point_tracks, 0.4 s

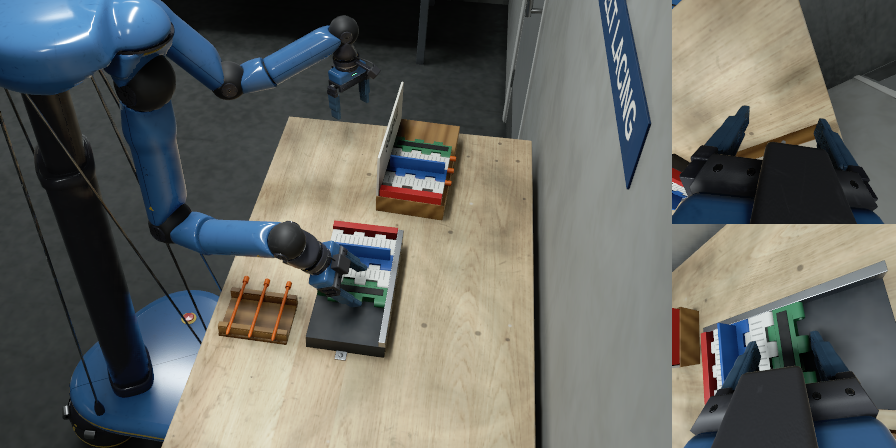R 44 132 1656, 63 44 64, -16 88 -45, 73. L 39 -320 2068, 9 73 68, 74 -50 45, 94. Base. Camera 2150, -1 -73 -68
0: (319.5, 261.1, 1.580)
1: (358.6, 264.3, 1.677)
2: (352.0, 303.8, 1.635)
10: (346.0, 65.8, 1.987)
11: (364.7, 95.5, 2.094)
12: (333.8, 113.7, 2.043)
base: (0.000, 0.000, 0.000)

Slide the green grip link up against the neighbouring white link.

0: (319.1, 259.8, 1.574)
1: (358.3, 263.1, 1.672)
2: (351.7, 302.6, 1.630)
10: (344.4, 65.3, 1.984)
11: (364.6, 95.2, 2.088)
12: (332.5, 112.4, 2.045)
